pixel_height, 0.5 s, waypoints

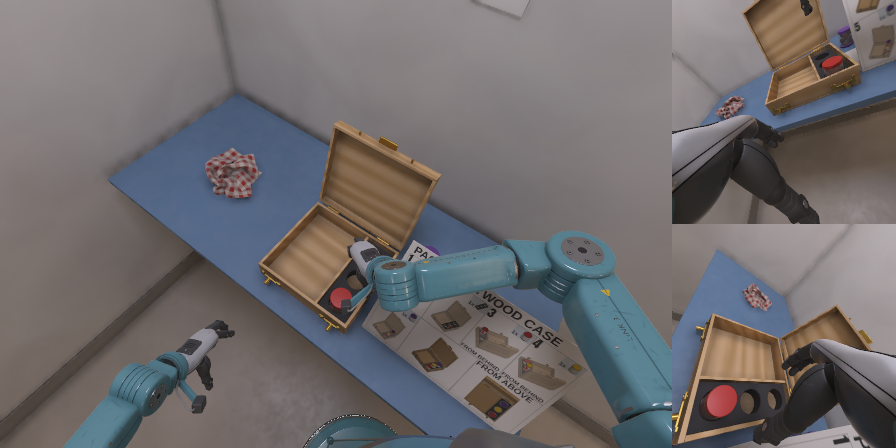R 94 706 326, 4 100 6, -26 -5 96, 84, tips 15 -3 124, 22 96 125, 4 97 126. L -219 829 164, 16 98 -6, -20 -3 -98, 96, tips 15 12 123, 21 -106 124, 4 -106 125. Base. Camera 922, 5 84 54, 100 -6 0

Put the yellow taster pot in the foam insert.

R423206371493475498501t500500500i500500500m500500500 L218357092 B500500500
